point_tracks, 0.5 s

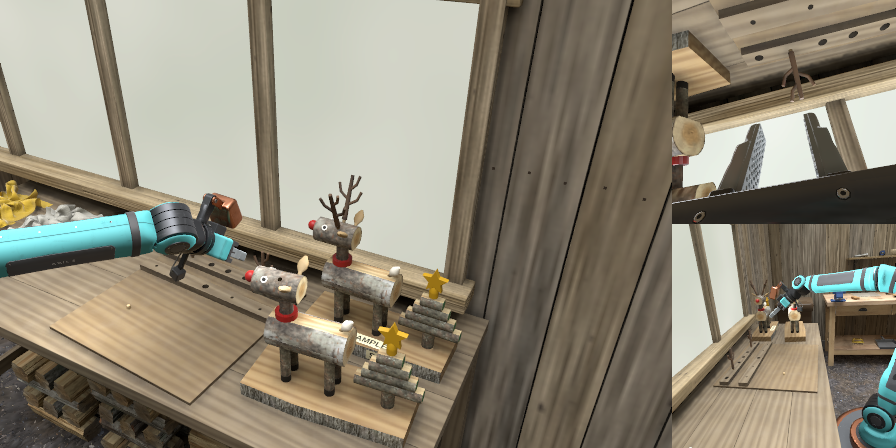R -235 65 1291, 36 25 90, -86 -27 43, 37. Base. Camera 930, 1 -86 -50
0: (201.7, 239.7, 1.183)
1: (241.9, 255.4, 1.279)
2: (222.1, 248.0, 1.303)
base: (0.000, 0.000, 0.000)

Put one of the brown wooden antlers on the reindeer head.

0: (224.2, 231.3, 1.281)
1: (259.4, 249.1, 1.375)
2: (240.8, 242.5, 1.400)
